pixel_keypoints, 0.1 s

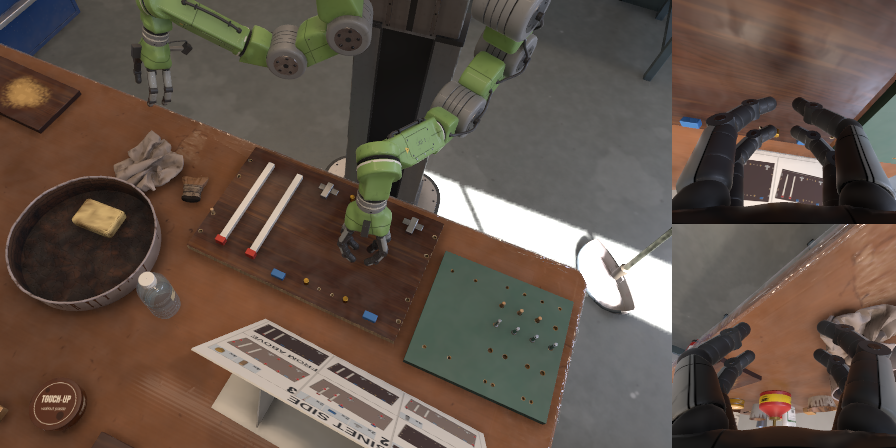R -474 -345 1297, -32 60 73, 50 76 -41, 72, tips 18 -44 146, 18 44 146, -18 44 146, -18 -44 146. L 56 62 1097, -8 68 73, 98 21 -8, 16, tips 18 16 147, 18 -16 147, -18 -16 146, -18 16 146. Base. Camera 1064, 3 -49 -87

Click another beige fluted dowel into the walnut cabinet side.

R319239500310280501323317499t500500500i500500500m500500500r500500500 L559498491559555494544553491t500500500i500500500m500500500r500500500 B500500500
